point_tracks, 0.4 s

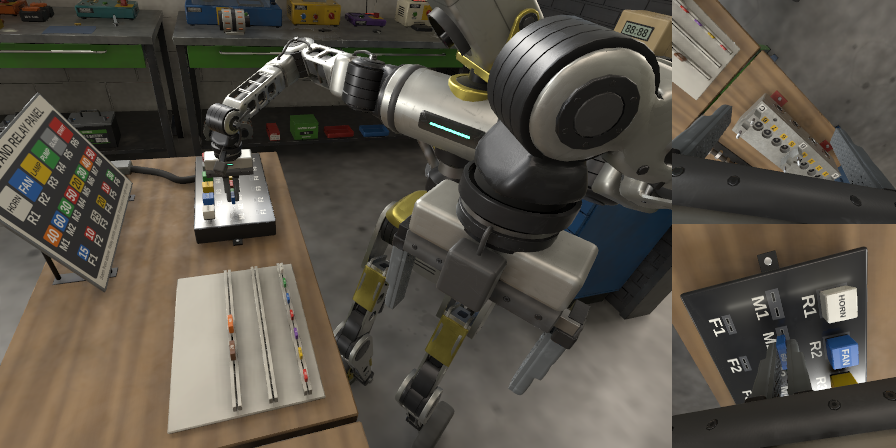R -268 -73 981, -7 78 62, -96 11 -25, 8. L 102 93 326, -8 78 62, 75 45 -48, 110. Base. Camera 634, 8 -78 -62
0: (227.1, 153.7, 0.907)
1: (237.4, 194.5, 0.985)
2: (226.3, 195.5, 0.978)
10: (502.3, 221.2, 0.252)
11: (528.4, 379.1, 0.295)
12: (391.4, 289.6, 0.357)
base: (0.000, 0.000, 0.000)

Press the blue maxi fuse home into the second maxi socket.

0: (227.3, 155.5, 0.909)
1: (235.9, 196.2, 0.986)
2: (228.0, 196.9, 0.981)
10: (502.4, 221.3, 0.252)
11: (528.4, 379.2, 0.295)
12: (391.5, 289.7, 0.357)
